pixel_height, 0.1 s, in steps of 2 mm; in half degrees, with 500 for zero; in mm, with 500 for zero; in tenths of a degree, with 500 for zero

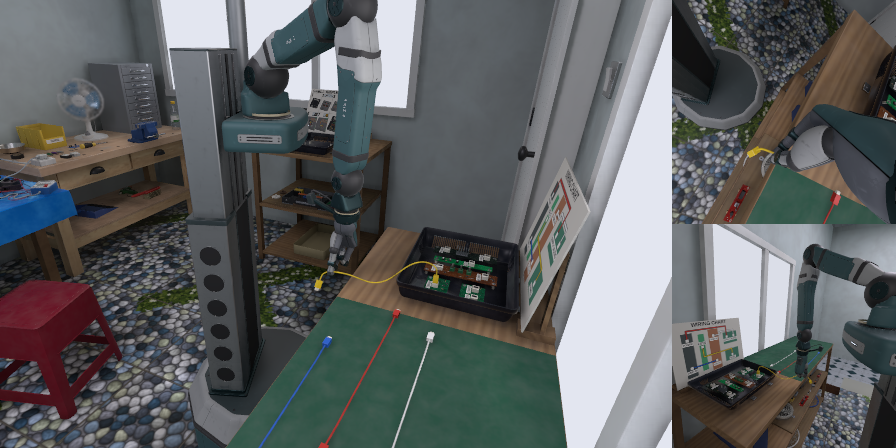R 3 520 845, -34 80 -50, 46 60 65, 0, tips 16 41 125, 18 51 125, 6 45 64. Base. Camera 1358, 1 42 91, 100 -2 0

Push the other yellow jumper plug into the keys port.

R330280411500496500500t500510497i501492497m500500500 B500500500
